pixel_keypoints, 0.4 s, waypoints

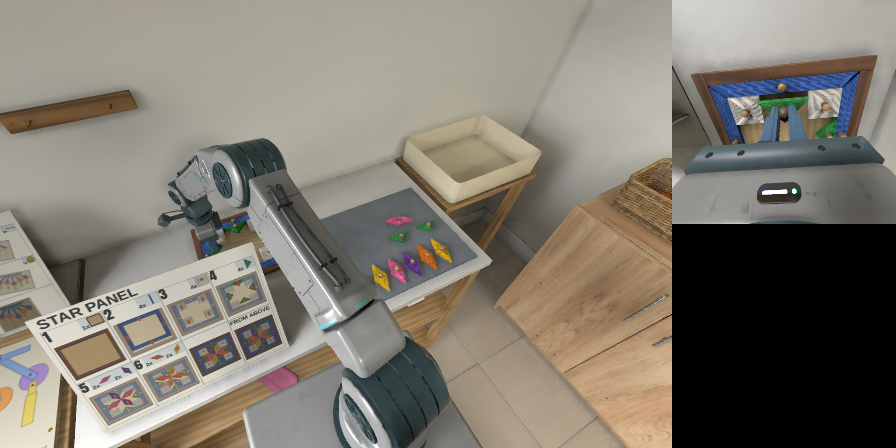R -369 63 929, -1 66 75, -45 -67 59, 11. Base. Camera 798, 0 -66 -75

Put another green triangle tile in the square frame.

R368497520381539522380532515 B500500500
